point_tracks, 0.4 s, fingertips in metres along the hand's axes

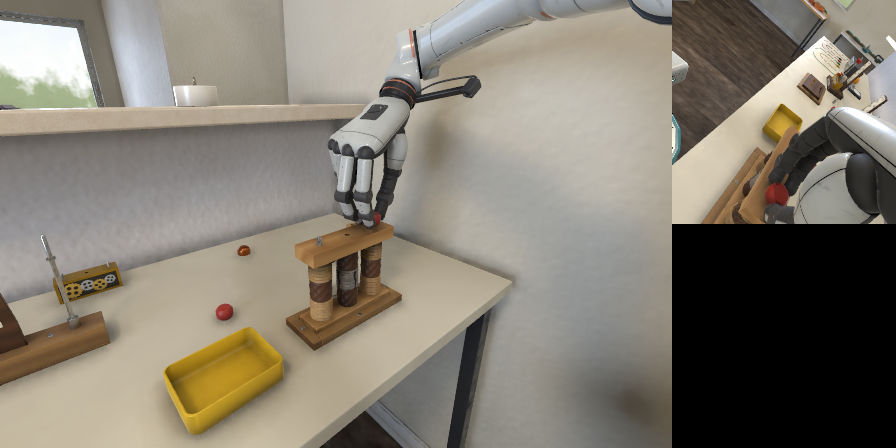R 63 -19 557, -1 93 37, -71 26 -66, 20, tips 21 45 176, 34 87 178, 9 86 177, -14 61 80, -31 59 72. Base. Camera 360, -1 -93 -36
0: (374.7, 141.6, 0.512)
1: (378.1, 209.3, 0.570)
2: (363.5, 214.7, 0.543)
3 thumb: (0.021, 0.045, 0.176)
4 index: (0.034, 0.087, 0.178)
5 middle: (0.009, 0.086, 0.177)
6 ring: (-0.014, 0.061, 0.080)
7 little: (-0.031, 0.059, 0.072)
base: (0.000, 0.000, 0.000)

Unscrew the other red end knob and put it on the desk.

0: (374.4, 140.5, 0.512)
1: (375.8, 209.6, 0.563)
2: (366.9, 213.0, 0.546)
3 thumb: (0.022, 0.060, 0.172)
4 index: (0.032, 0.079, 0.175)
5 middle: (0.009, 0.079, 0.174)
6 ring: (-0.014, 0.062, 0.079)
